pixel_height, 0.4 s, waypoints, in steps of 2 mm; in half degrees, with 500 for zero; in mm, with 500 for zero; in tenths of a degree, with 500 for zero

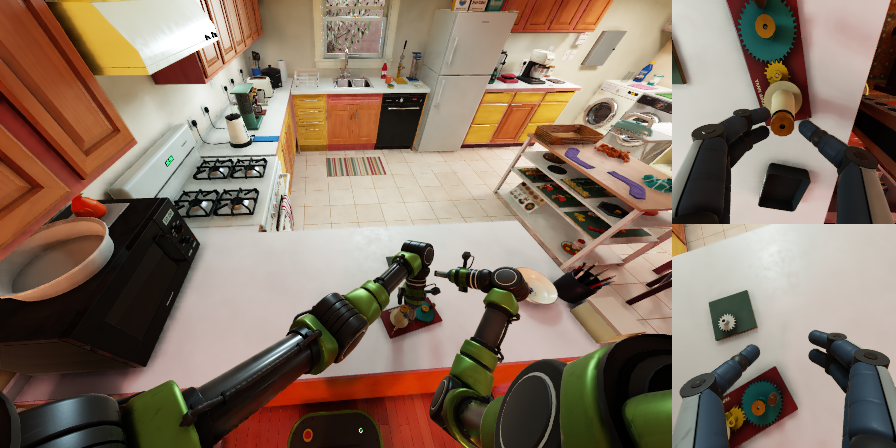R 427 738 446, 7 82 57, 99 2 -15, 54, tips 0 -36 146, 12 35 147, -12 35 147. L 247 767 332, 0 100 0, -1 0 -100, 31, tips 0 25 145, 12 -23 146, -12 -23 147. Base. Camera 1808, 1 72 69, 100 -1 0

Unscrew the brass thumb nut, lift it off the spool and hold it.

R447274535500500500501t500500500i500500500m500500500 L404307520500498500493t500497500i500504500m500505500 B500500500
